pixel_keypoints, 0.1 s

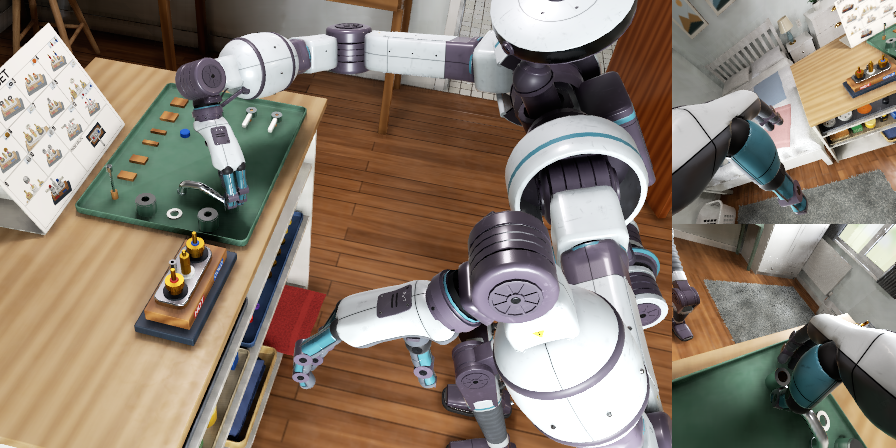R -237 -75 1563, -7 72 69, 39 65 -65, 45, tips 21 25 153, 33 91 154, 9 91 154. L 39 176 837, -7 72 69, 100 9 1, 119, tips 21 14 152, 30 -130 154, 6 -130 154. Camera 1927, 6 -73 -68

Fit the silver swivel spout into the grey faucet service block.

R392389504390438505399467502t500500500i500500500m500500500 L542621500588725500474709500
